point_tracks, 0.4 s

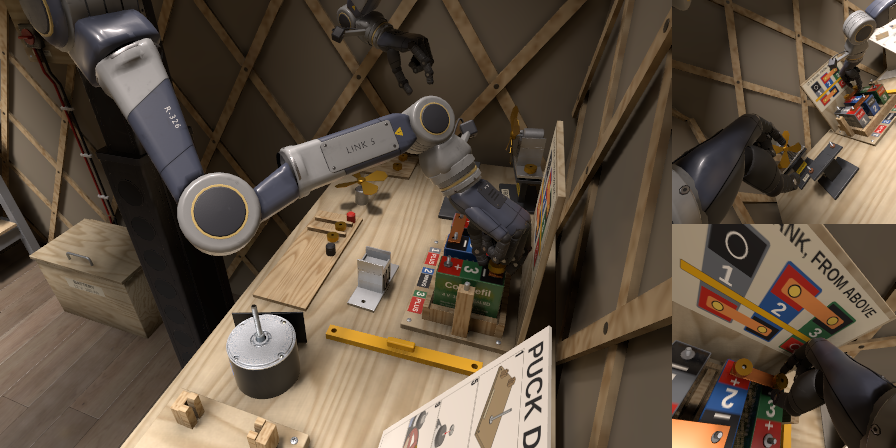R 244 58 669, 11 85 52, 82 23 -53, 14, tips 15 26 124, 15 67 125, 7 44 67, -10 41 59, -22 41 54. L 183 -311 979, 41 90 17, -56 10 82, 31, tips 15 -15 125, 15 -78 125, 6 -43 74, -10 -41 66, -22 -39 59. Base. Camera 574, -5 -82 -57
0: (503.6, 191.1, 0.606)
1: (484.9, 258.1, 0.678)
2: (507.7, 264.2, 0.660)
3: (0.015, 0.026, 0.124)
4: (0.015, 0.067, 0.125)
5: (0.007, 0.044, 0.067)
6: (-0.010, 0.041, 0.059)
7: (-0.022, 0.041, 0.054)
10: (396.8, 29.9, 0.959)
11: (409.5, 86.6, 1.000)
12: (425.9, 78.3, 0.958)
13: (0.015, -0.015, 0.125)
14: (0.015, -0.078, 0.125)
15: (0.006, -0.043, 0.074)
16: (-0.010, -0.041, 0.066)
17: (-0.022, -0.039, 0.059)
base: (0.000, 0.000, 0.000)

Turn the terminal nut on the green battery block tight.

0: (494.4, 184.7, 0.627)
1: (484.7, 262.8, 0.667)
2: (506.6, 258.3, 0.671)
3: (0.016, 0.027, 0.124)
4: (0.015, 0.068, 0.125)
5: (0.006, 0.044, 0.072)
6: (-0.010, 0.041, 0.064)
7: (-0.021, 0.039, 0.057)
10: (396.4, 29.8, 0.958)
11: (409.2, 86.5, 0.999)
12: (425.5, 78.3, 0.957)
15: (0.006, -0.044, 0.074)
16: (-0.010, -0.041, 0.065)
17: (-0.021, -0.039, 0.059)
